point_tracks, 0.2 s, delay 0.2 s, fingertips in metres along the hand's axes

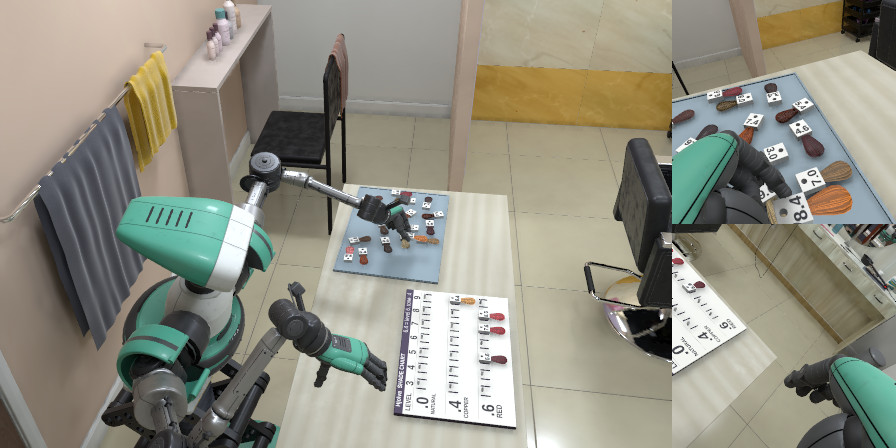R 25 300 1285, 3 79 61, 99 -9 6, 96, tips 15 -12 123, 21 106 124, 4 106 125, -13 107 122, -28 104 102. L 222 32 2057, 50 74 45, -18 60 -78, 11, tips 15 -30 124, 15 -67 125, 7 -45 65, -10 -42 58, -22 -41 52. Base. Camera 2191, -2 -79 -61
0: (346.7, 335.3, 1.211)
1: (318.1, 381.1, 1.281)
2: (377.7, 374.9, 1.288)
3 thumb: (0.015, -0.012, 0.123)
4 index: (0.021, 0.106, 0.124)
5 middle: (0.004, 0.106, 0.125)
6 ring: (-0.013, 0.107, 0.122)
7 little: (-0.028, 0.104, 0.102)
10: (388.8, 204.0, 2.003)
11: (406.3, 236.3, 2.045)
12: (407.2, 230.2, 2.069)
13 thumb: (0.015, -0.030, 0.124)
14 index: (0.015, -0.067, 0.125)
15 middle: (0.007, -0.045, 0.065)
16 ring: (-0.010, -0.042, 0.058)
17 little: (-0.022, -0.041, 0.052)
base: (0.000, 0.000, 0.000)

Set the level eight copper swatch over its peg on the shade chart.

0: (346.7, 335.4, 1.211)
1: (318.1, 381.2, 1.281)
2: (377.7, 375.0, 1.288)
10: (403.5, 222.9, 1.928)
11: (421.4, 254.9, 1.974)
12: (421.9, 250.6, 1.990)
13 thumb: (0.015, -0.035, 0.123)
14 index: (0.016, -0.061, 0.124)
17 little: (-0.021, -0.041, 0.052)
